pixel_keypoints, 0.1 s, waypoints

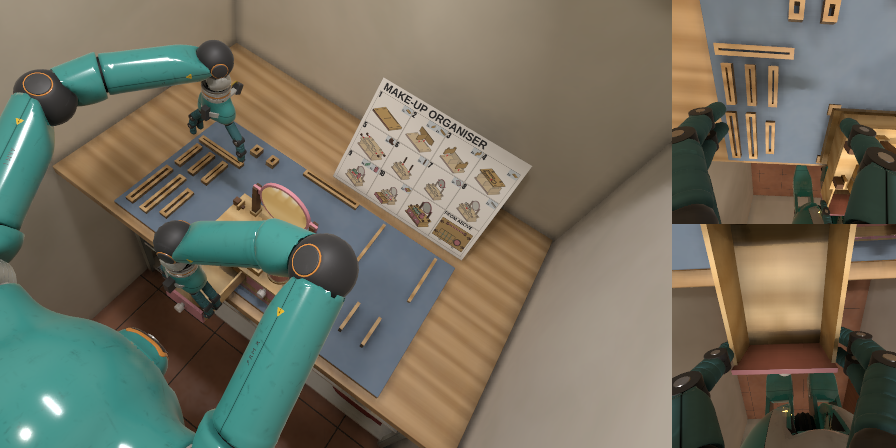R -308 147 971, -17 50 85, 82 55 -16, 97, tips 0 -58 146, 12 57 147, -12 57 146. L -277 -195 1086, -18 52 83, 82 55 -17, 118, tips 0 68 145, 12 -67 147, -12 -67 147. Base. Camera 1020, 17 -52 -84

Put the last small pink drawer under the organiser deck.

R352561506339577503377618506t500536497i500470499m500470499 L381319499406399499359352500t500501500i500499500m500499500 B500500500
